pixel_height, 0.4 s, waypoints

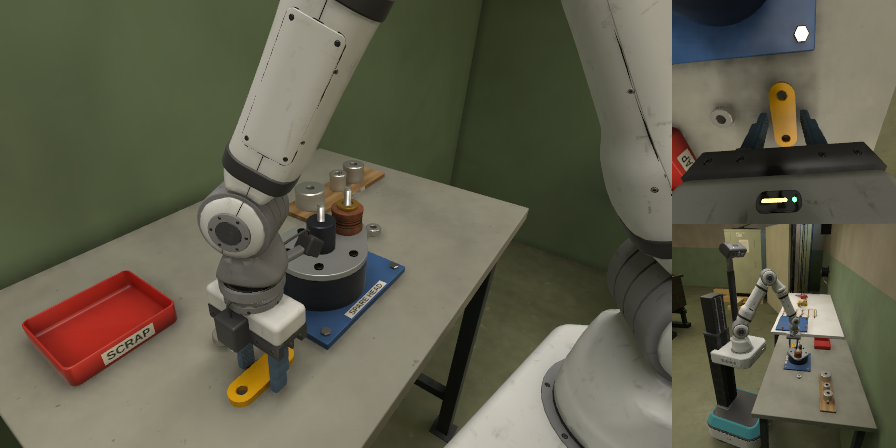R -85 417 341, -1 100 1, 81 1 -59, 46. Base. Camera 432, 1 52 86, 100 -2 0

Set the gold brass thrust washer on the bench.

R260355037500500500510 B500500500
